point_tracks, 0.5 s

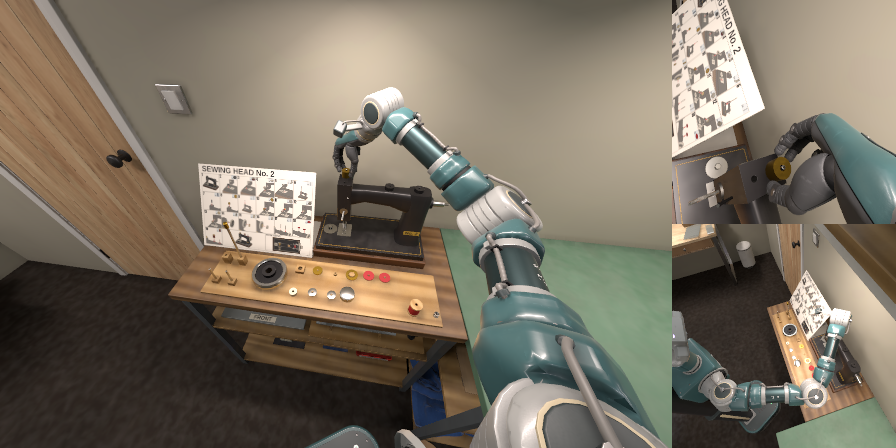R 32 -163 679, 2 72 69, -58 -56 60, 32, tips 15 23 124, 24 70 125, 6 70 126, -10 41 63, -21 39 58. Base. Head -21 44. Camera 654, 0 -72 -69
0: (346.1, 129.3, 0.596)
1: (350.7, 173.0, 0.664)
2: (340.4, 165.9, 0.695)
3: (0.015, 0.023, 0.124)
4: (0.024, 0.070, 0.125)
5: (0.006, 0.070, 0.126)
6: (-0.010, 0.041, 0.063)
7: (-0.021, 0.039, 0.058)
base: (0.000, 0.000, 0.000)
head: (-0.360, 0.762)

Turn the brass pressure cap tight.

0: (346.2, 129.5, 0.597)
1: (352.2, 169.6, 0.679)
2: (338.4, 169.2, 0.681)
3: (0.015, 0.028, 0.124)
4: (0.024, 0.065, 0.125)
5: (0.007, 0.064, 0.125)
6: (-0.010, 0.041, 0.066)
7: (-0.021, 0.039, 0.059)
